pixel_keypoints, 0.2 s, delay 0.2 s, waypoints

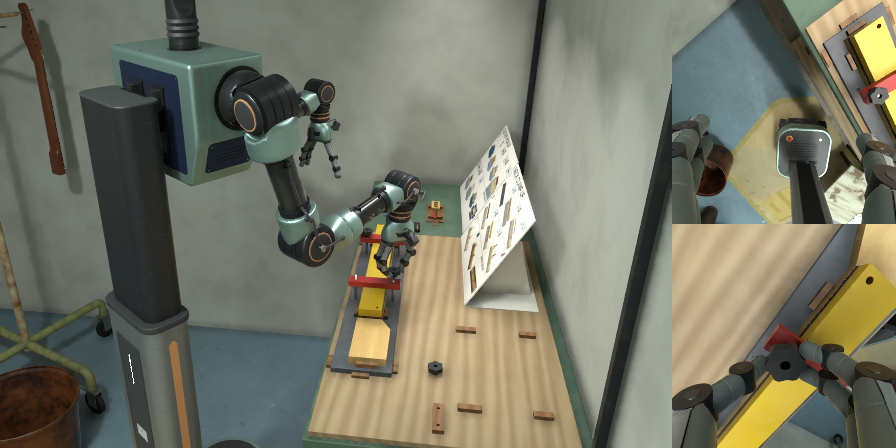R 152 118 1654, -4 90 44, -86 19 -47, 26, tips 0 -22 145, 12 21 146, -12 20 147. L -48 -174 1948, 0 91 42, 69 30 -65, 126, tips 0 75 145, 12 -74 147, -12 -74 147. Base. Camera 936, 0 -91 -42

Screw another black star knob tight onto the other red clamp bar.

R561506501562566499552571503t500515495i500486495m500488496 L483358500500423500468406500 B501500500
